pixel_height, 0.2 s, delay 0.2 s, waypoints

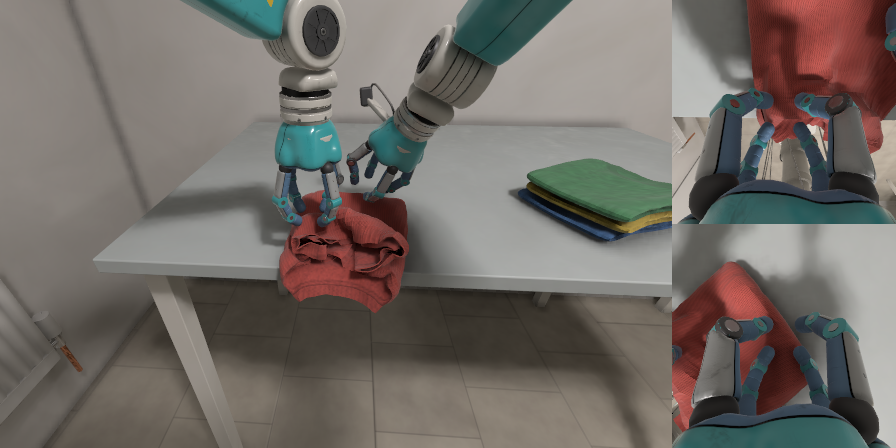R 56 215 473, -36 84 40, 93 37 6, 35, tips 0 -24 123, 24 0 123, 0 24 123, -24 0 123. L -35 212 372, 0 100 2, 74 -1 67, 34, tips 0 23 123, 24 0 123, 0 -24 123, -24 0 123. Base. Head 0 32. Camera 275, 0 53 85, 100 0 0

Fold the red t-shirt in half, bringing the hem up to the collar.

R367191042501501500499t500500500i501500500m500500500r500500500 L311223041498500500501i501500500m500500500r500500500 B501500500 E500501
